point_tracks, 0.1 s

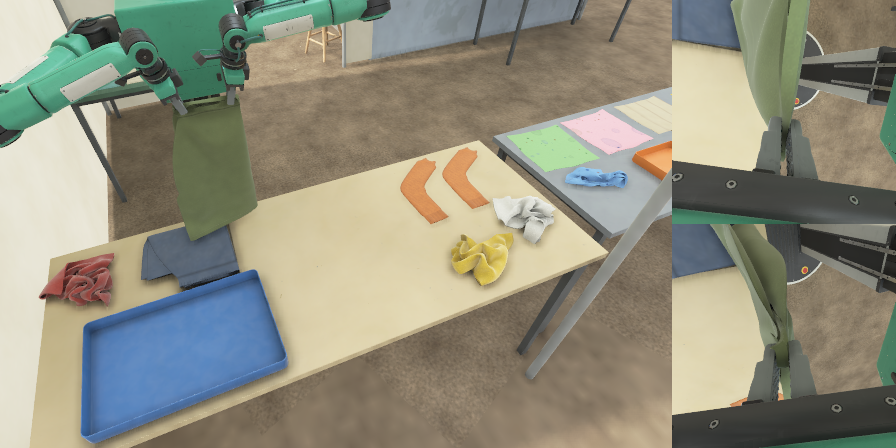R -441 -331 1163, 15 44 89, -39 -80 46, 11. L -311 -369 1198, -26 55 79, -30 -83 48, 6. Base. Camera 1870, -2 -70 -72
0: (157.7, 74.9, 1.056)
1: (181.7, 110.4, 1.156)
2: (179.3, 103.2, 1.170)
10: (231.6, 62.2, 1.103)
11: (228.5, 94.4, 1.204)
12: (230.1, 100.6, 1.192)
base: (0.000, 0.000, 0.000)

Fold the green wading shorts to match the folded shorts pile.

0: (166.2, 72.1, 1.069)
1: (188.4, 105.7, 1.173)
2: (186.0, 99.4, 1.184)
10: (238.2, 59.7, 1.115)
11: (234.6, 90.4, 1.219)
12: (236.2, 96.8, 1.207)
